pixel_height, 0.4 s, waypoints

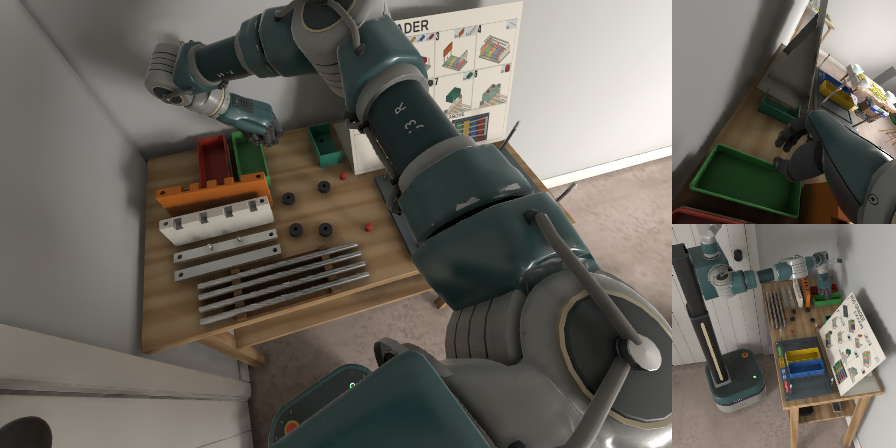R -167 478 514, -2 99 12, 98 -1 19, 13, tips 15 33 124, 24 61 126, 6 61 125, -10 40 66, -21 39 59. Base. Head -32 59. Camera 563, 0 86 52, 100 0 0

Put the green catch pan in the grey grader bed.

R259140068502488501499t500500500m500499500r500500498l500500500 B500500500
